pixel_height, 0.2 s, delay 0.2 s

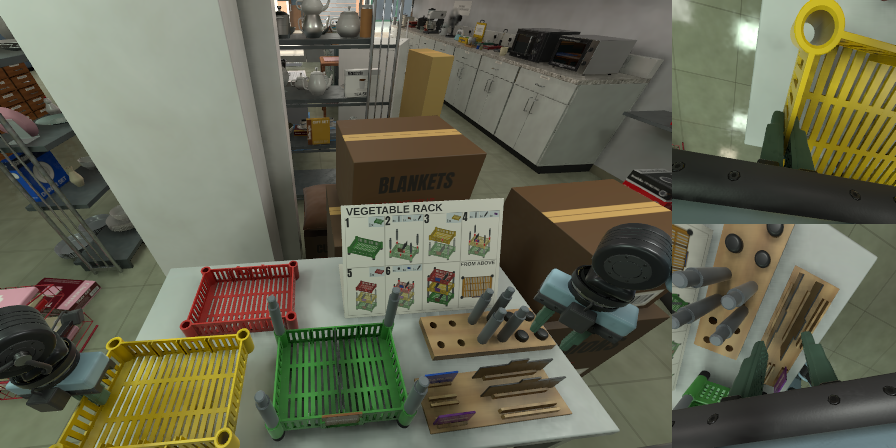R 396 472 249, 0 100 0, 71 0 -71, 38. L -434 556 173, -2 100 -1, 100 2 8, 4. Base. Head -7 40. Camera 656, 0 64 77, 100 0 0

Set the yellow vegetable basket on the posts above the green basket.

R550333184 L078371201500500499496
